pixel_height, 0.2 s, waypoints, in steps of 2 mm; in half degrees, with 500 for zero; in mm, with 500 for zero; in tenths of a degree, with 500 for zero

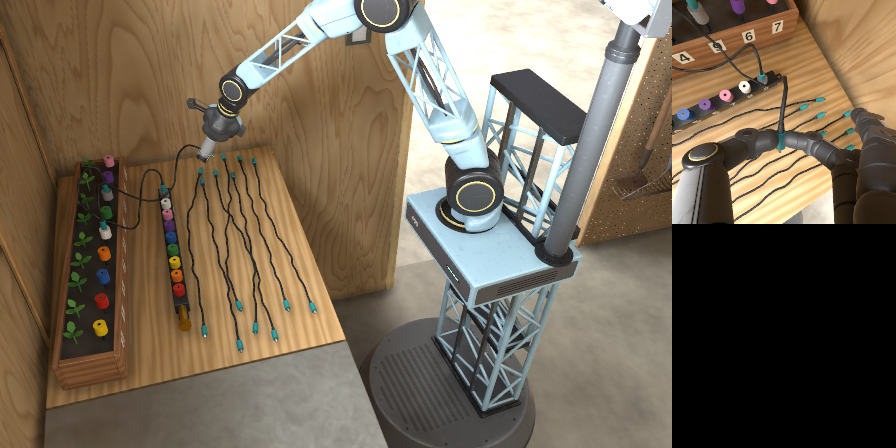R -346 1006 1451, -43 88 20, 25 -9 96, 4, tips 0 -18 158, 30 96 176, 0 9 162, -30 107 171. Base. Camera 2073, 1 66 75, 100 -2 0

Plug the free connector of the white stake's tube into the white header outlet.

R190149536511501535496t500524483i500500500m500461465r500500499 B500500500
